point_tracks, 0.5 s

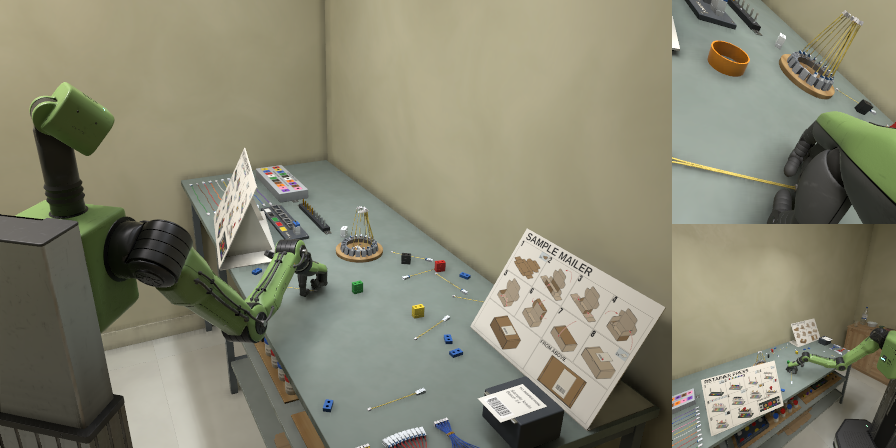R -74 205 1800, 1 89 46, 58 -38 73, 8, tips 17 30 106, 18 63 108, 6 44 74, -10 40 66. Base. Camera 913, -1 -91 -41
0: (309.4, 256.8, 1.745)
1: (307.5, 293.6, 1.789)
2: (313.2, 289.3, 1.810)
3: (0.017, 0.030, 0.106)
4: (0.018, 0.063, 0.108)
5: (0.006, 0.044, 0.074)
6: (-0.010, 0.040, 0.066)
base: (0.000, 0.000, 0.000)

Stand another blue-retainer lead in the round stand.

0: (309.7, 256.4, 1.745)
1: (308.7, 292.7, 1.792)
2: (312.8, 289.5, 1.807)
3: (0.018, 0.036, 0.106)
4: (0.019, 0.054, 0.108)
